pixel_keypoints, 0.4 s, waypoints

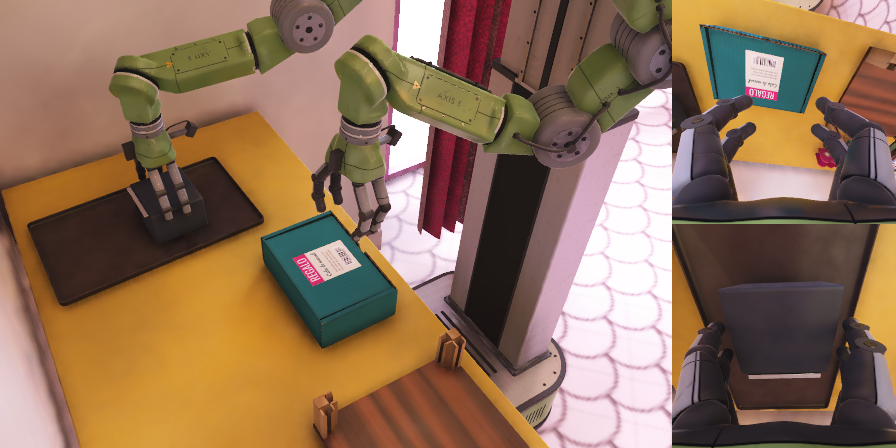R -344 -65 1283, 0 72 69, 54 58 -61, 126, tips 18 -74 147, 18 74 147, -18 74 147, -18 -74 147. L 18 -14 1034, -11 77 62, 64 53 -55, 70, tips 18 43 147, 18 -43 146, -18 -43 147, -18 43 147. Base. Camera 922, 0 -72 -69

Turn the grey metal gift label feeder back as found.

R308334461308383465335443462t500500500i500500500m500500500r500501500 L520392500530509498492463501t500500500i500499500m500500500r500500500 B500500500
